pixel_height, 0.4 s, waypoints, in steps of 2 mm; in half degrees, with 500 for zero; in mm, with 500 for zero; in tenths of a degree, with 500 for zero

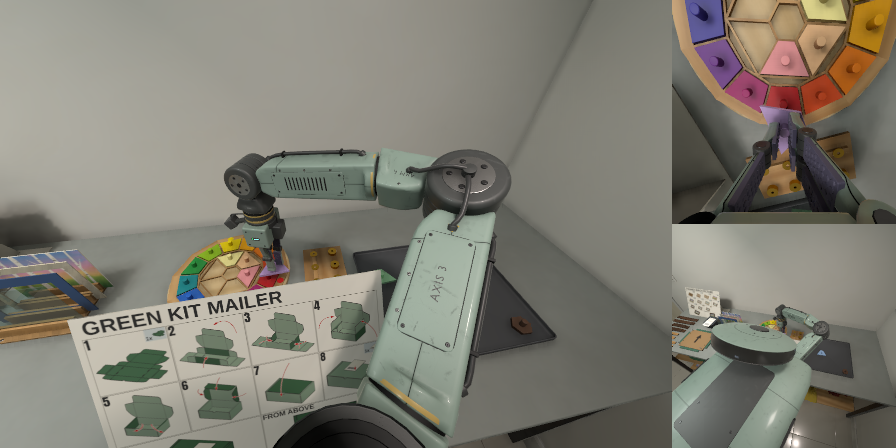R -163 464 404, 1 100 0, 14 0 99, 10. Base. Camera 1353, 0 64 77, 100 0 0

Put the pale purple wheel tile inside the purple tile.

R233269442500490501490 B500500500
